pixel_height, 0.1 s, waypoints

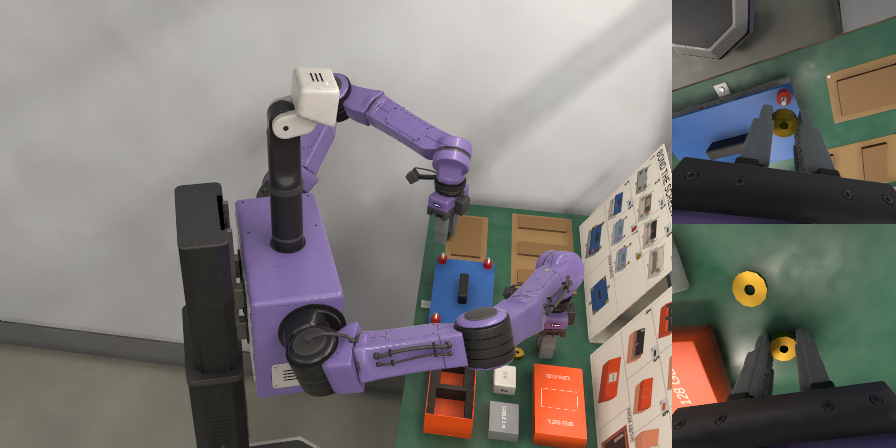R 443 1309 1348, 0 100 0, 5 0 100, 27. L 249 1198 1596, 0 100 0, 61 0 79, 25. Base. Camera 1325, 0 59 81, 100 0 0

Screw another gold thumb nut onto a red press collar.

R546336046500500500474 L444233129499501499475 B500500500
